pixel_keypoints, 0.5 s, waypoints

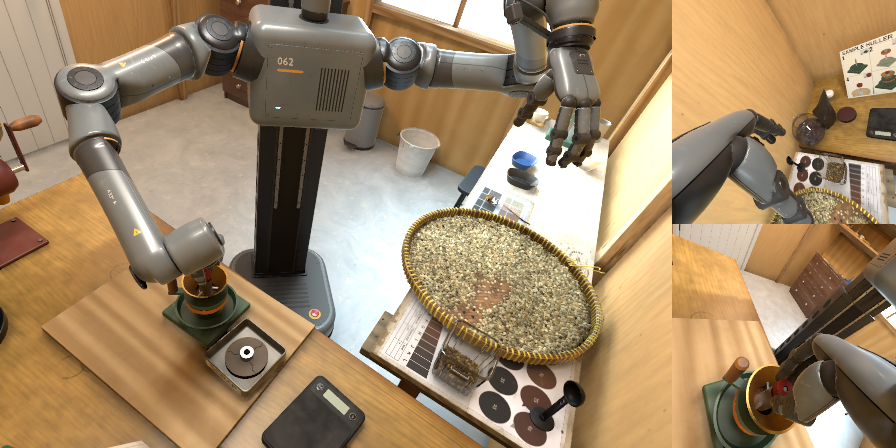R -278 103 827, -15 73 66, -11 -68 73, 18, tips 16 30 123, 25 64 124, 6 66 124, -14 43 56. L 333 -142 651, -16 73 66, -19 -68 71, 96, tips 17 13 122, 29 -106 123, 6 -107 125, -18 -107 121. Base. Camera 1557, 16 -73 -66

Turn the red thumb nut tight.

R361509502362577509369565496t504528489i499485495m500486494r500500500 L742262500 B500500500
